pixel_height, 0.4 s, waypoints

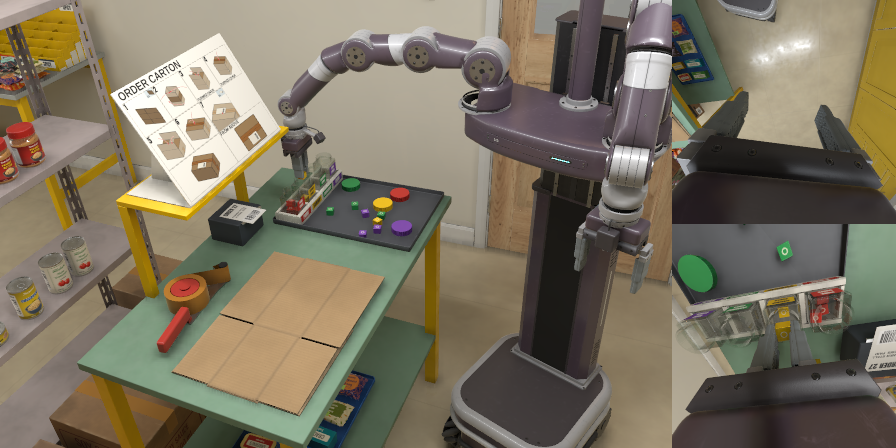R -179 953 1718, 2 100 0, -42 1 -91, 20. L 439 776 939, 0 100 0, 72 0 -70, 94. Base. Camera 1080, -4 56 83, 100 8 0

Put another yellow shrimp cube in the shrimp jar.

R300173118500500501480 L607272304500500500500 B500500500
